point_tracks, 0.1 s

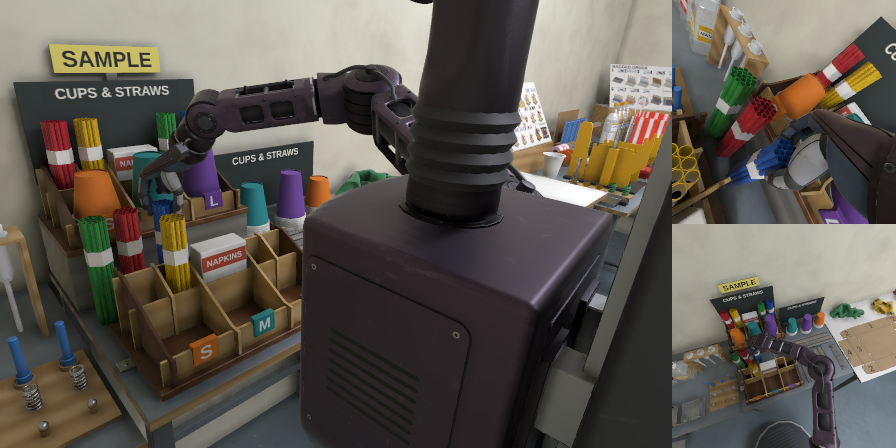R -309 -25 768, -5 92 39, -96 -15 24, 34, tips 13 14 105, 20 61 105, 5 61 105, -8 34 55, -18 33 49. Base. Camera 452, 5 -92 -39
0: (155.0, 142.7, 0.721)
1: (175.8, 211.3, 0.762)
2: (149.8, 207.0, 0.774)
3: (0.013, 0.014, 0.105)
4: (0.020, 0.061, 0.105)
5: (0.005, 0.061, 0.105)
6: (-0.008, 0.034, 0.055)
7: (-0.018, 0.033, 0.049)
base: (0.000, 0.000, 0.000)

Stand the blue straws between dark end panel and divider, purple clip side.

0: (155.5, 133.5, 0.717)
1: (172.7, 202.5, 0.759)
2: (153.8, 199.4, 0.768)
3: (0.013, 0.021, 0.104)
4: (0.020, 0.059, 0.105)
5: (0.005, 0.058, 0.104)
6: (-0.008, 0.034, 0.053)
7: (-0.017, 0.033, 0.047)
